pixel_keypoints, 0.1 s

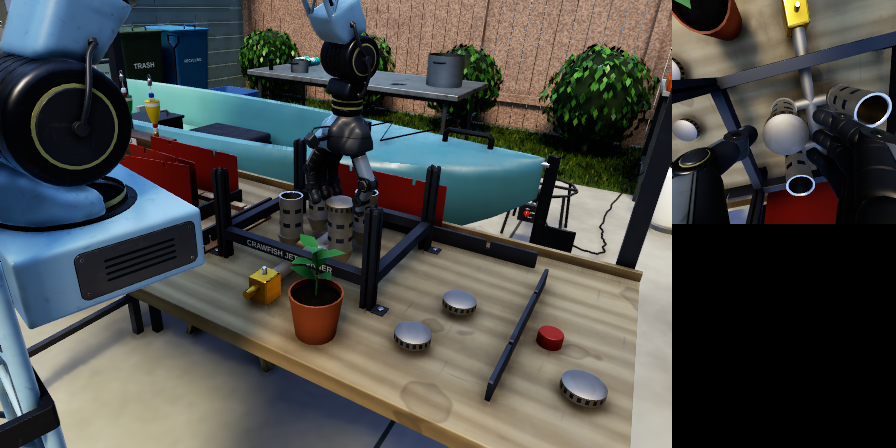R 13 -54 992, -5 90 44, -67 -35 65, 75, tips 0 -48 176, 30 46 178, 0 50 178, -30 45 178. Base. Camera 544, 3 -91 -42

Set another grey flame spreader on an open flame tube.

R511359486525457483492434490t500498500i500502500m500498500r500502500 B500500500
